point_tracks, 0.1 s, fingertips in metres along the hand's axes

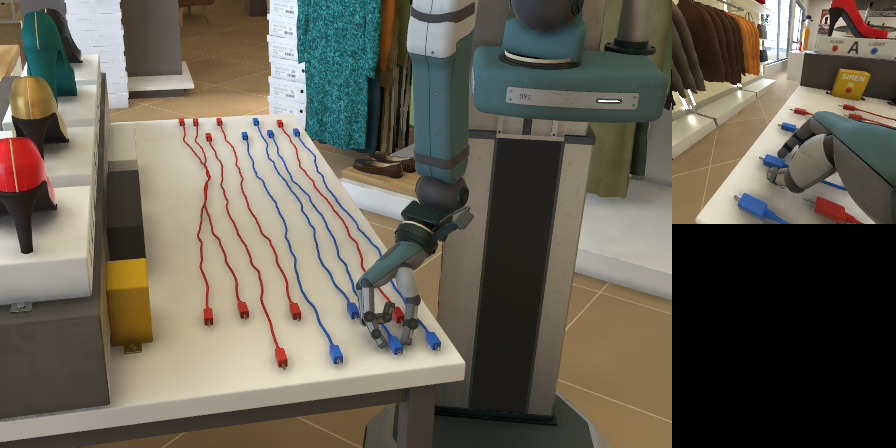R 80 158 1155, 14 97 -20, -97 9 -24, 9, tips 16 29 124, 15 64 125, 6 44 74. Base. Camera 628, 2 -91 -41
0: (379.8, 252.1, 1.179)
1: (402.5, 334.7, 1.158)
2: (382.4, 337.2, 1.151)
3 thumb: (0.016, 0.029, 0.124)
4 index: (0.015, 0.064, 0.125)
5 middle: (0.006, 0.044, 0.074)
base: (0.000, 0.000, 0.000)

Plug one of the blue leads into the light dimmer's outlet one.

0: (379.8, 253.1, 1.180)
1: (400.3, 335.9, 1.158)
2: (384.3, 337.9, 1.152)
3 thumb: (0.015, 0.033, 0.124)
4 index: (0.015, 0.059, 0.125)
